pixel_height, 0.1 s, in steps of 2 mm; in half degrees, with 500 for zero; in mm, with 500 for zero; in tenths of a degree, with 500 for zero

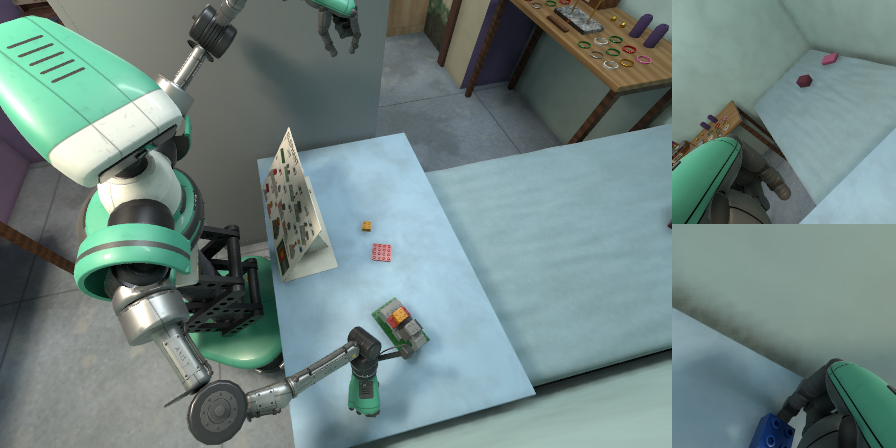R 62 955 46, -1 100 0, 3 0 -100, 15, tips 15 24 124, 16 65 125, 7 44 64, -9 41 58, -21 39 52. L 5 395 718, 11 99 2, -99 11 -4, 14, tips 15 -27 124, 15 -67 125, 7 -43 74, -10 -40 66, -21 -39 60. Base. Camera 1697, -2 85 53, 100 3 0

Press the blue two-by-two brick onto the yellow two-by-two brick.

R369396385500495500486t502521494i503479493m500501498r499501499l500501499 L342048651500500500499t500500500i500500500m500500500r500500499l500500500 B500500500
